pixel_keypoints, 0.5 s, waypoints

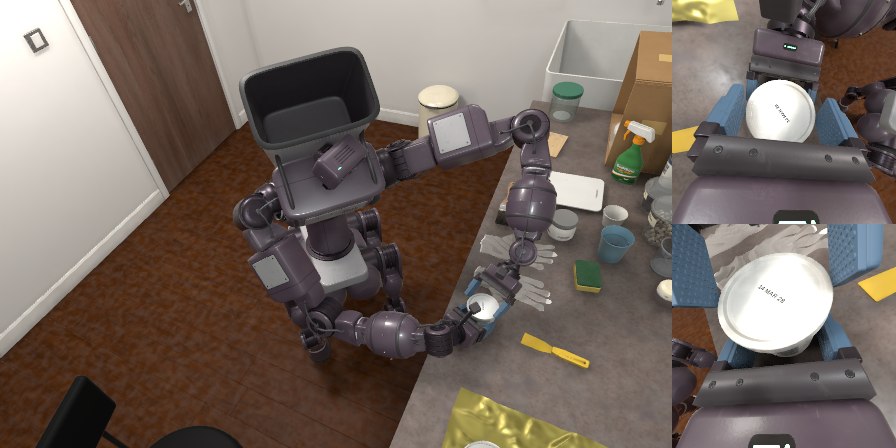R 404 270 1324, 77 -21 60, 60 52 -60, 75. L 408 218 1283, -58 80 11, -61 -53 60, 88. Camera 1205, -12 -69 -71

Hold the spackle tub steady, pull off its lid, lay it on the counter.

R613661500628626498652654502 L675556488633591486662625490
